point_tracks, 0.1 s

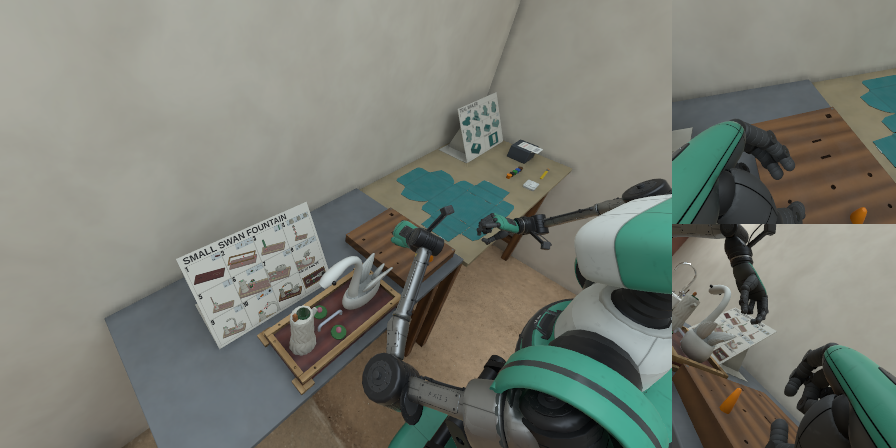R 510 50 1159, -79 48 38, -61 -56 -56, 13, tips 18 27 107, 17 67 108, 7 43 74, -10 40 66, -22 39 59. L 245 47 1017, 41 35 84, 66 52 -54, 30, tips 15 -25 124, 24 -70 125, 6 -70 125, -10 -40 66, -22 -39 59. Base. Camera 889, 4 -74 -67
0: (510.6, 220.5, 1.113)
1: (479.0, 239.3, 1.168)
2: (475.6, 234.3, 1.149)
3: (0.018, 0.027, 0.107)
4: (0.017, 0.067, 0.108)
5: (0.007, 0.043, 0.074)
6: (-0.010, 0.040, 0.066)
7: (-0.022, 0.039, 0.059)
10: (404.1, 224.5, 0.916)
11: (419.4, 242.2, 1.003)
12: (406.8, 233.5, 1.030)
13: (0.015, -0.025, 0.124)
14: (0.024, -0.070, 0.125)
15: (0.006, -0.070, 0.125)
16: (-0.010, -0.040, 0.066)
17: (-0.022, -0.039, 0.059)
base: (0.000, 0.000, 0.000)

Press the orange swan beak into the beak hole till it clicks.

0: (510.6, 220.5, 1.113)
1: (479.1, 239.3, 1.168)
2: (475.6, 234.3, 1.149)
3: (0.017, 0.027, 0.107)
5: (0.007, 0.043, 0.073)
7: (-0.021, 0.039, 0.059)
10: (410.8, 229.8, 0.954)
11: (427.2, 244.1, 1.041)
12: (413.9, 235.0, 1.070)
13: (0.015, -0.022, 0.124)
14: (0.024, -0.072, 0.125)
15: (0.006, -0.072, 0.125)
